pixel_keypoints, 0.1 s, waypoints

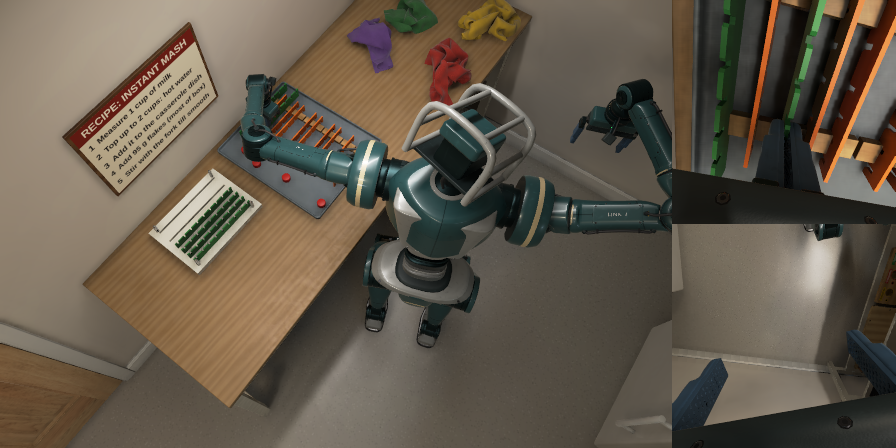R 710 -221 1405, 3 40 91, -96 -24 14, 110. L -248 -363 1843, 2 41 91, 80 54 -26, 3. Base. Camera 2379, -3 -40 -91

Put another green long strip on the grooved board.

R778339500 L423311489431344490428341489 B500500500
